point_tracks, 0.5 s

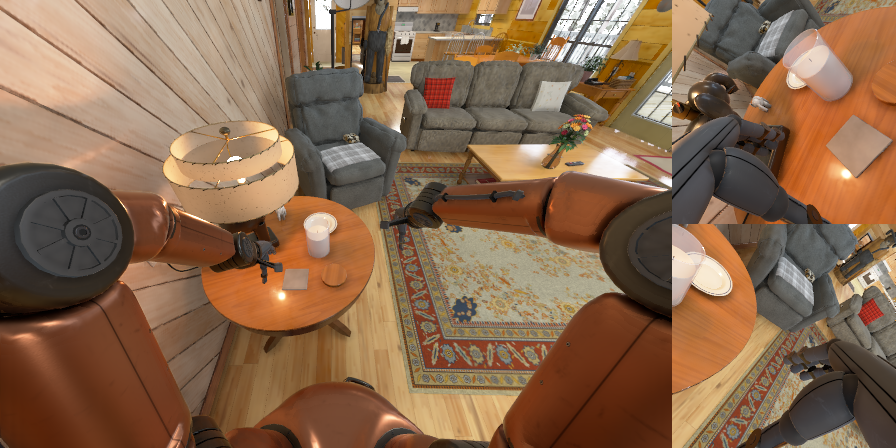R 179 28 645, 0 73 69, 2 -69 73, 81, tips 13 -10 103, 18 89 104, 3 90 105, -11 90 102. L -196 120 652, 0 73 69, -2 69 -73, 81, tips 13 10 103, 18 -89 104, 3 -89 105, -11 -90 102. Camera 727, 0 -73 -69
0: (406.3, 199.2, 0.563)
1: (400.5, 245.9, 0.608)
2: (394.2, 220.7, 0.681)
3: (0.013, -0.010, 0.103)
4: (0.018, 0.089, 0.104)
5: (0.003, 0.090, 0.105)
6: (-0.011, 0.090, 0.102)
10: (258.0, 235.8, 0.570)
11: (263.3, 279.2, 0.615)
12: (271.7, 250.7, 0.689)
13: (0.013, 0.010, 0.103)
14: (0.018, -0.089, 0.104)
15: (0.003, -0.089, 0.105)
16: (-0.011, -0.090, 0.102)

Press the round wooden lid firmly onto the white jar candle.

0: (403.4, 209.8, 0.587)
1: (398.1, 253.8, 0.633)
2: (392.2, 228.7, 0.706)
10: (261.1, 244.6, 0.594)
11: (266.1, 285.7, 0.639)
12: (273.8, 257.6, 0.713)
